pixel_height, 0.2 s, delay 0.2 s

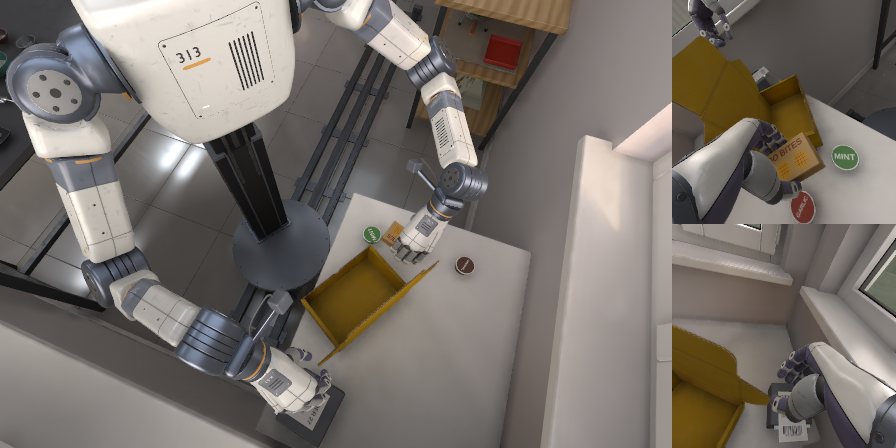R -38 664 14, 27 94 22, 63 0 -77, 26, tips 15 26 124, 21 67 125, 4 68 125, -13 68 122, -28 70 109. L 170 795 307, -7 99 11, 61 -5 79, 51, tips 15 -13 125, 21 -79 125, 4 -80 125, -13 -79 122, -28 -76 109. Base. Camera 923, 0 91 41, 100 0 0

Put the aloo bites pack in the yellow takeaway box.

R313366259500500500499t500500499m500499500r500500500l500500500 L376266123493516497485t500491499i500505500m500503500r500502499l500501500 B500500500
